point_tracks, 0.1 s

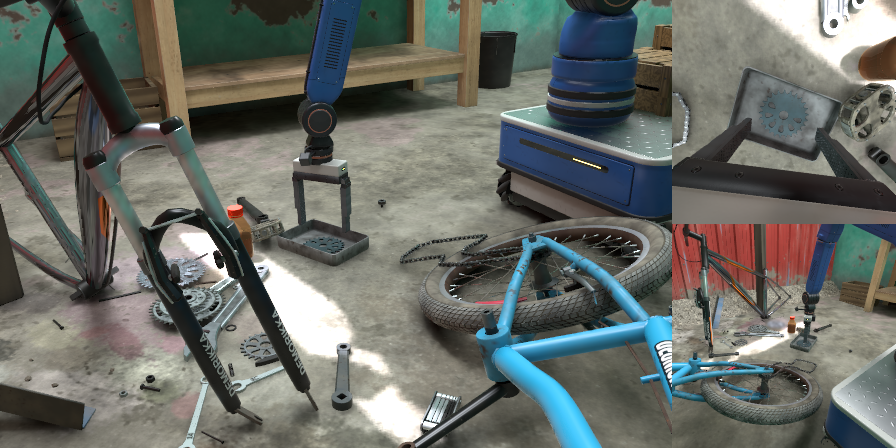R -31 -3 1627, 5 92 39, -87 -15 47, 118. Camera 691, -4 -92 -39
0: (319.9, 177.1, 1.580)
1: (346.6, 226.1, 1.594)
2: (299.7, 218.0, 1.659)

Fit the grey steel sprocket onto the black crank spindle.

0: (319.8, 178.5, 1.581)
1: (346.4, 227.5, 1.595)
2: (299.4, 219.3, 1.660)
